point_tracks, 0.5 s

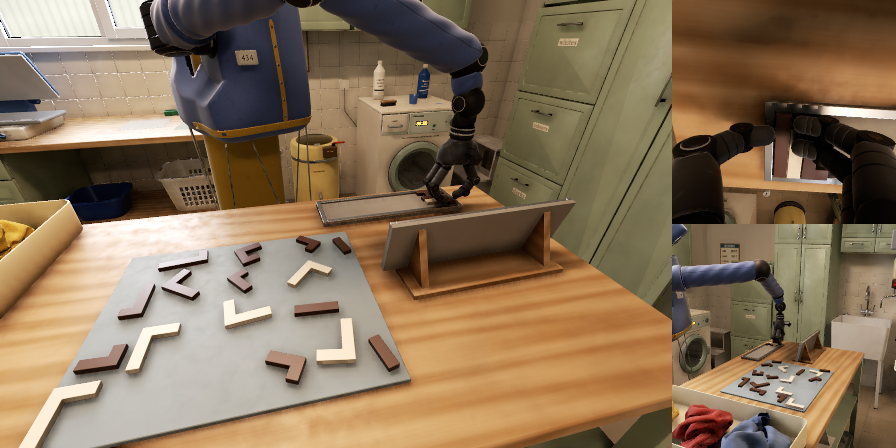R 330 -76 899, 1 85 52, -98 12 -18, 19, tips 0 -22 159, 15 20 160, -15 20 160. Camera 430, -1 -86 -52
0: (455.9, 157.4, 0.837)
1: (454.0, 196.3, 0.903)
2: (441.8, 197.8, 0.896)
3: (0.000, -0.022, 0.159)
4: (0.015, 0.020, 0.160)
5: (-0.015, 0.020, 0.160)

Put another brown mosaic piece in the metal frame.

0: (434.0, 151.6, 0.785)
1: (433.5, 193.0, 0.853)
2: (420.8, 195.1, 0.842)
